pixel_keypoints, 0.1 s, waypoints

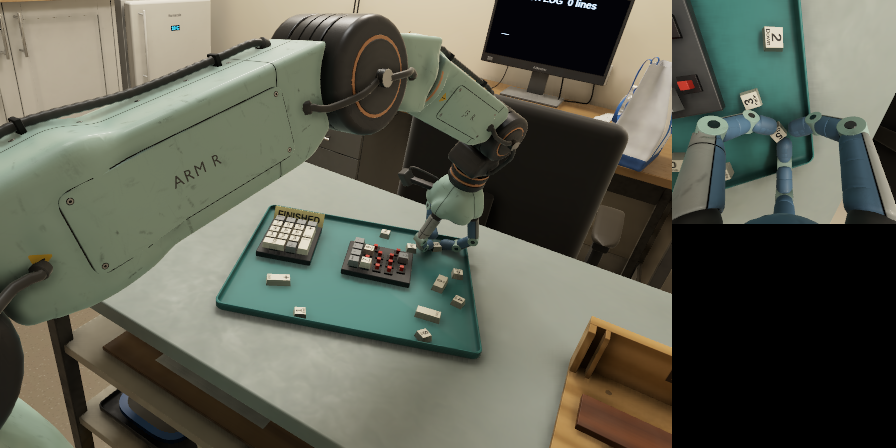R 176 35 894, -20 70 69, 75 -35 57, 16, tips 0 -18 133, 12 7 132, -14 9 133. Base. Camera 468, 12 -86 -50

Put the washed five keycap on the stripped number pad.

R622448491591527494601517491t500502499i499499500m502497499 B500500501
